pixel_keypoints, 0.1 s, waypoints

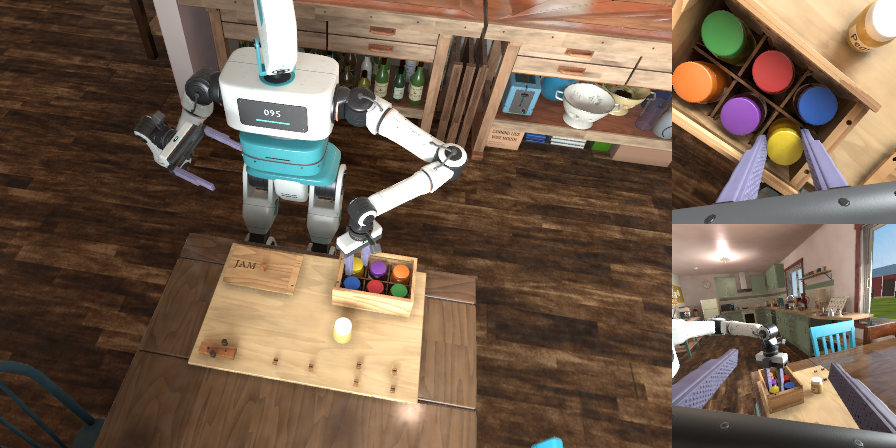R -304 -158 1325, 88 42 -22, -47 81 -34, 128. L 63 127 1486, -2 62 79, -82 44 -37, 47. Base. Camera 1325, 2 -62 -79

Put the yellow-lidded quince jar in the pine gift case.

R352386500 L522526501510569499529552501 B500500500
